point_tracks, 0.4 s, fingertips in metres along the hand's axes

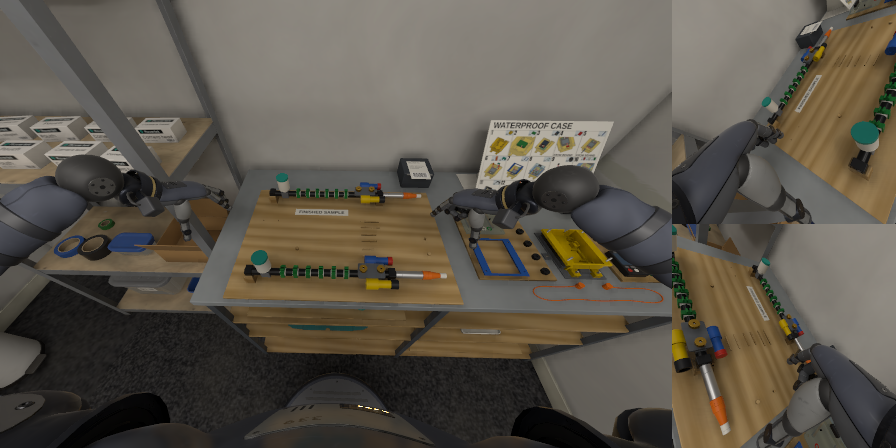R 287 9 552, 0 64 77, -55 -64 54, 72, tips 15 -12 123, 15 105 124, 6 43 74, -10 40 66, -22 39 60. L -317 -9 555, 0 64 77, -53 65 -54, 96, tips 15 12 123, 21 -106 124, 4 -107 126, -13 -107 121, -28 -104 102. Base. Head 2 50. Camera 630, 0 -64 -77
0: (474.9, 190.1, 0.459)
1: (467.6, 239.5, 0.527)
2: (436.8, 215.2, 0.576)
3 thumb: (0.015, -0.012, 0.123)
4 index: (0.015, 0.105, 0.124)
5 middle: (0.006, 0.043, 0.074)
6 ring: (-0.010, 0.040, 0.066)
7 little: (-0.022, 0.039, 0.060)
10: (181.5, 181.4, 0.463)
11: (186.3, 235.3, 0.523)
12: (225.6, 205.0, 0.587)
13 thumb: (0.015, 0.012, 0.123)
14 index: (0.021, -0.106, 0.124)
15 middle: (0.004, -0.107, 0.126)
16 ring: (-0.013, -0.107, 0.121)
17 little: (-0.028, -0.104, 0.102)
base: (0.000, 0.000, 0.000)
head: (0.028, 0.873)

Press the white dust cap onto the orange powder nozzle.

done
